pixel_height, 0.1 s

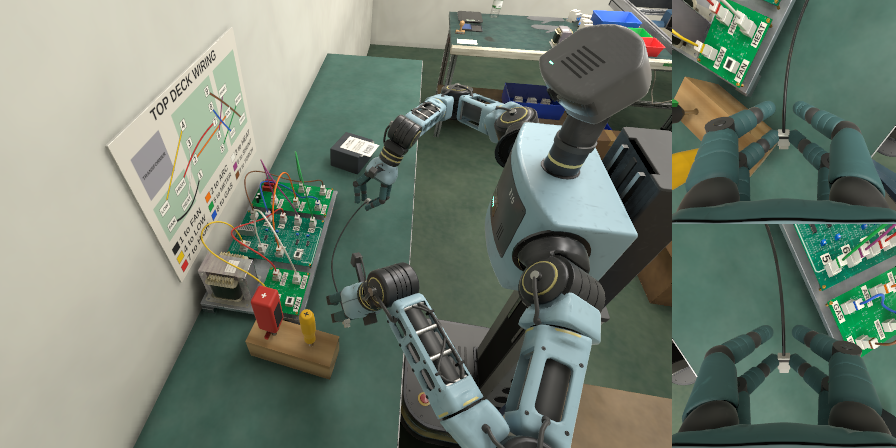R 83 721 766, -41 89 -22, -77 -21 60, 18, tips 19 -19 131, 19 16 131, -19 12 131, -19 -12 131. L 18 720 420, -35 88 31, 91 24 32, 17, tips 19 17 131, 19 -17 131, -19 -12 131, -19 12 131. Base. Camera 822, 0 73 68, 100 0 0

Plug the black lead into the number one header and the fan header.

R352193116485519519501i500500500m500459468r500541468 L329294116520478515501m500544465r500456465 B500500500
